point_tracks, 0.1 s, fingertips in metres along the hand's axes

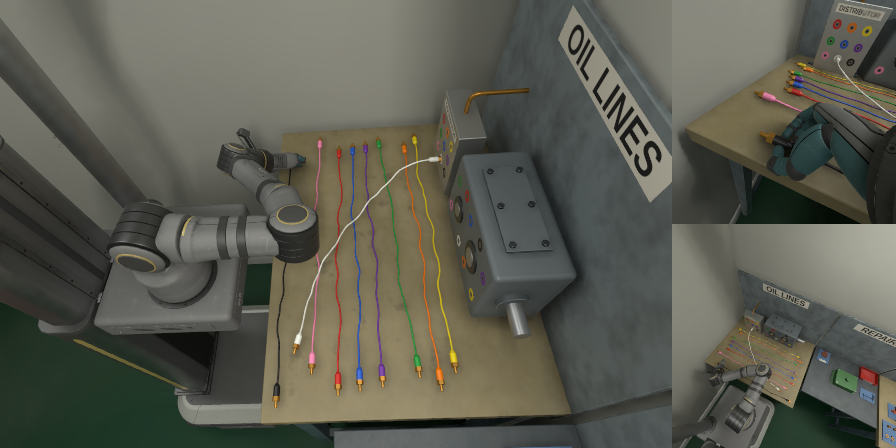R -125 -171 1083, 6 -1 100, 100 -5 -6, 7, tips 15 26 90, 15 53 91, 5 37 62. Base. Camera 810, -7 -54 -84
0: (282.1, 155.3, 0.963)
1: (285.6, 162.4, 1.084)
2: (295.1, 161.9, 1.082)
3 thumb: (0.015, 0.026, 0.090)
4 index: (0.015, 0.053, 0.091)
5 middle: (0.005, 0.037, 0.062)
base: (0.000, 0.000, 0.000)

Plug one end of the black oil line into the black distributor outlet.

0: (282.3, 155.7, 0.965)
1: (286.7, 162.8, 1.086)
2: (294.3, 162.4, 1.085)
3 thumb: (0.015, 0.029, 0.090)
4 index: (0.015, 0.048, 0.091)
5 middle: (0.005, 0.037, 0.063)
